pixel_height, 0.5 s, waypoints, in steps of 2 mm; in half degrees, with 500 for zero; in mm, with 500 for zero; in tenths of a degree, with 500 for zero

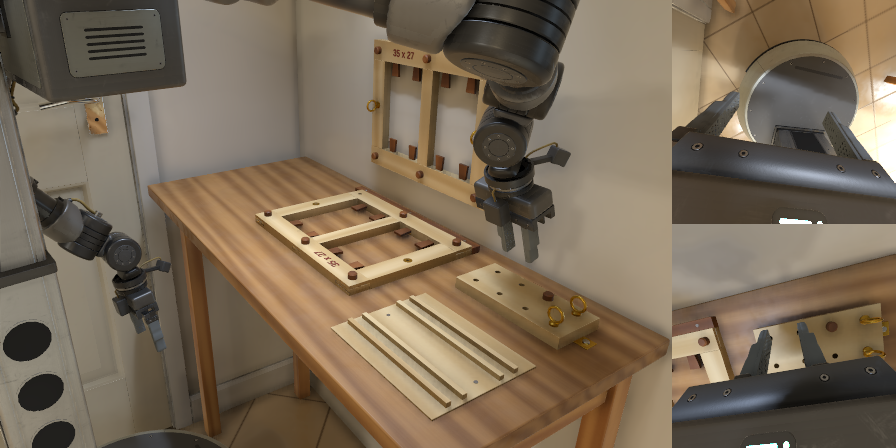R 290 395 796, 29 94 19, 54 1 -84, 35. L -413 730 1035, 18 98 -4, 63 -15 -77, 110. Base. Camera 1270, 0 41 91, 100 0 0

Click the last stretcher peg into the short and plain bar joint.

R552268435500499500500 L149335270 B501500500
